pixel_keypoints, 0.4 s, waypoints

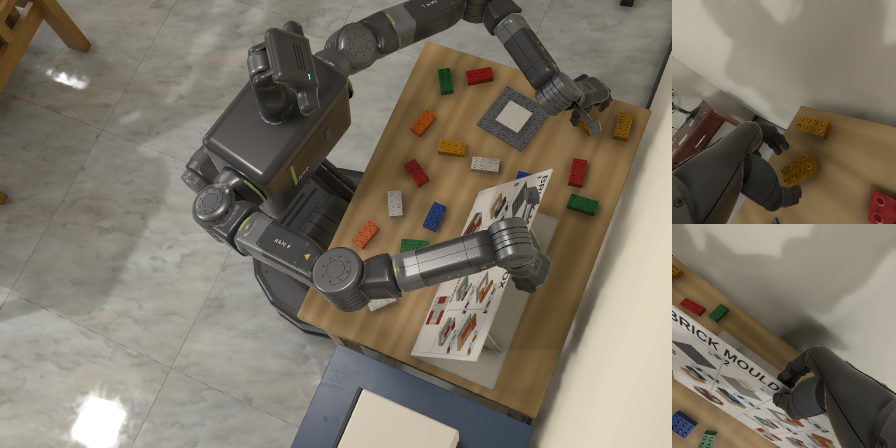R 347 76 1586, -26 8 96, 89 40 20, 0, tips 15 36 125, 22 51 125, 7 50 125, -10 43 56, -22 41 51. L 585 -257 1877, 14 33 93, -81 58 -8, 54, tips 15 -12 124, 24 -81 125, 7 -82 125, -10 -40 66, -21 -39 60. Base. Camera 1801, -15 -33 -93

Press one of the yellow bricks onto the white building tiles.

R705552500668551500680560501t499494500i500507500m500509499r500499501l501500501 L757296501735349500762319501t500501500i500501500m500501500r500501499l500500500 B500500500
